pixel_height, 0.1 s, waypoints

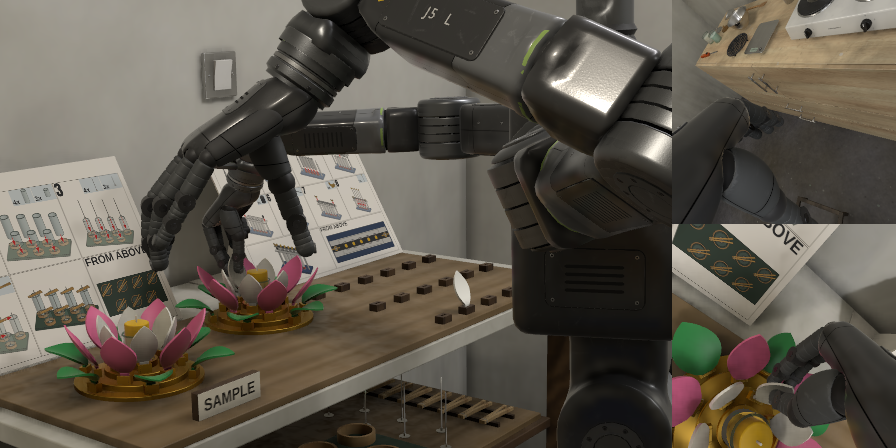R -176 410 1777, 21 97 -13, -73 24 64, 0, tips 15 39 124, 24 52 125, 6 53 125, -10 42 56, -22 42 51. L -88 188 882, 0 100 0, 98 0 18, 96, tips 15 12 123, 21 -106 124, 4 -106 125, -13 -107 122, -28 -104 102. Base. Camera 504, 0 19 98, 100 3 0

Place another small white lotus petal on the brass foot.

R233267090500500501500t501510496i499495498m500495498r500500500l501499501 L232246316500501500500 B500500500
